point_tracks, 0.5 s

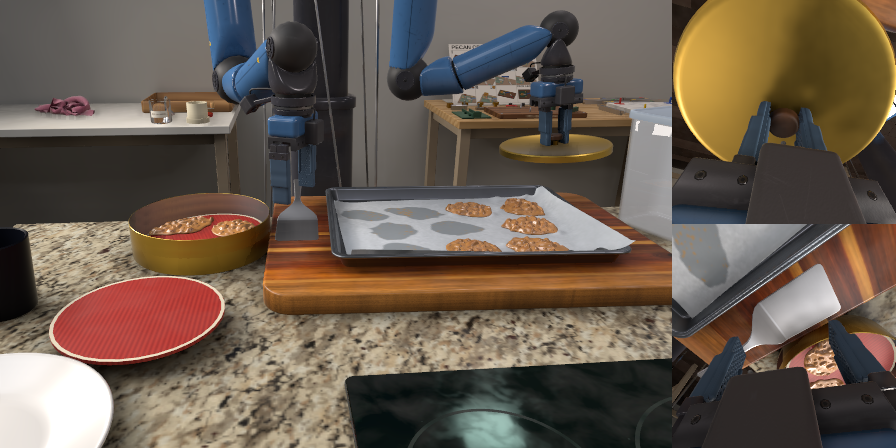R -69 -61 918, -1 94 35, -33 33 -88, 94. L 474 -186 1194, 9 94 33, -98 14 -11, 30. Base. Camera 369, 0 -93 -36
0: (292.6, 114.2, 0.876)
1: (306.7, 177.7, 0.969)
2: (279.6, 196.2, 0.868)
10: (555.6, 80.8, 1.154)
11: (542.5, 138.8, 1.191)
12: (564.4, 136.0, 1.196)
base: (0.000, 0.000, 0.000)

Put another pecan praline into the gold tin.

0: (375.8, 113.3, 0.904)
1: (387.2, 175.5, 0.993)
2: (358.7, 192.0, 0.900)
10: (555.6, 80.6, 1.154)
11: (549.0, 137.8, 1.193)
12: (557.8, 136.7, 1.195)
